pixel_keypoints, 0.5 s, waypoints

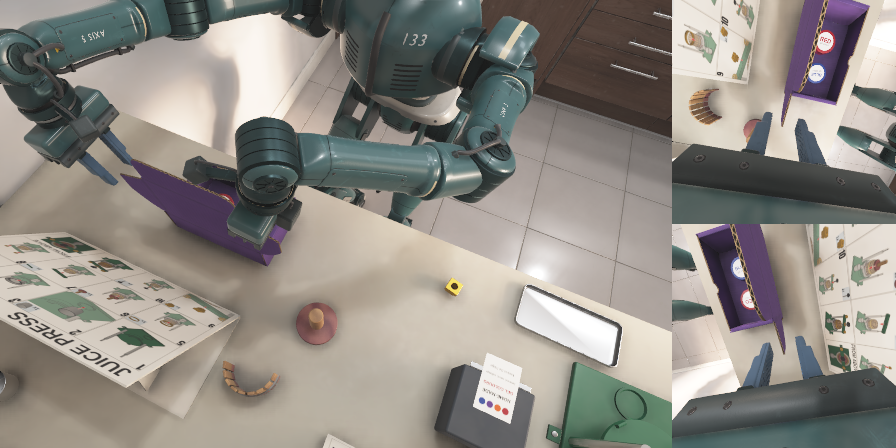R -360 -92 630, 15 50 85, -42 81 -41, 33. L -109 6 583, -19 37 91, 41 -81 41, 33. Base. Camera 1604, 2 -44 -90

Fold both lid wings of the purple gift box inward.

R243349562299414544288434560 L431470573433505551425526569 B500500500
